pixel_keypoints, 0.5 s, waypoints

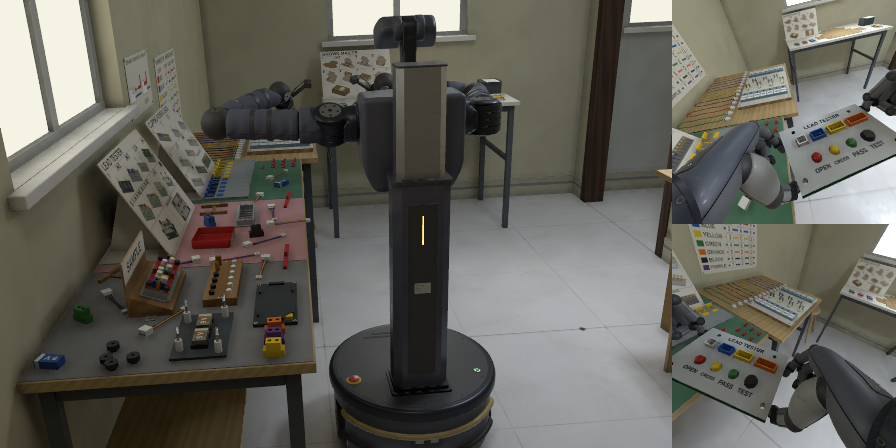R 51 -340 2349, -36 91 20, -30 -32 90, 30, tips 15 16 124, 15 78 125, 6 43 75, -10 40 66, -22 39 60. L -116 -316 2303, 44 79 42, 28 32 -90, 29, tips 15 -16 124, 15 -78 126, 6 -44 74, -10 -40 66, -22 -39 60. Base. Camera 659, -4 -94 -35

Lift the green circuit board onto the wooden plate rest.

R525311499515360497510355501t503500499i501501500m500500500r500500499l500499500 L451321500469368498465363502t502500501i501501499m500500500r500500500l500500500 B500500534
